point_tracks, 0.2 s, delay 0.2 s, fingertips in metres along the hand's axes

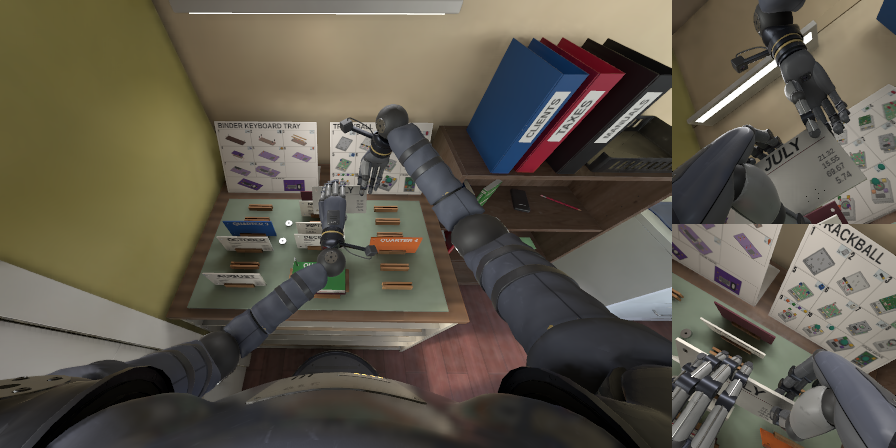R 79 -105 687, -18 90 41, 1 -41 91, 9, tips 15 33 124, 21 57 126, 4 57 125, -13 52 122, -27 54 109. L 14 -77 701, 7 -40 91, 2 92 40, 86, tips 16 5 124, 21 -96 125, 4 -95 125, -12 -95 121, -28 -93 108. Base. Head 0 54. Camera 716, 0 -58 -81
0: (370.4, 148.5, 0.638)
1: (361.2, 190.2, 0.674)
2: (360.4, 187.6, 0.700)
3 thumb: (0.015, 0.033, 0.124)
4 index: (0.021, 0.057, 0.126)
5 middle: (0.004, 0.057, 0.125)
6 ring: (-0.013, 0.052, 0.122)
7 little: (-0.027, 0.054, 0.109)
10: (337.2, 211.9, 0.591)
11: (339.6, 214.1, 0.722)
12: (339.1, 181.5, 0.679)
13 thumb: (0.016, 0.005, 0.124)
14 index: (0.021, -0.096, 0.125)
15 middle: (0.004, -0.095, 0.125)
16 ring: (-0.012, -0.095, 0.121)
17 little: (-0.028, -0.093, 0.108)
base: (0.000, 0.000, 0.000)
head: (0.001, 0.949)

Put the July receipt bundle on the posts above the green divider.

0: (370.3, 148.5, 0.638)
1: (361.4, 190.7, 0.668)
2: (360.1, 187.1, 0.705)
3 thumb: (0.015, 0.028, 0.124)
4 index: (0.021, 0.064, 0.126)
5 middle: (0.004, 0.065, 0.125)
6 ring: (-0.013, 0.065, 0.122)
7 little: (-0.027, 0.067, 0.110)
10: (337.1, 211.9, 0.590)
11: (339.6, 212.0, 0.718)
12: (339.1, 183.9, 0.682)
13 thumb: (0.015, 0.001, 0.125)
16 ring: (-0.012, -0.094, 0.121)
17 little: (-0.028, -0.094, 0.108)
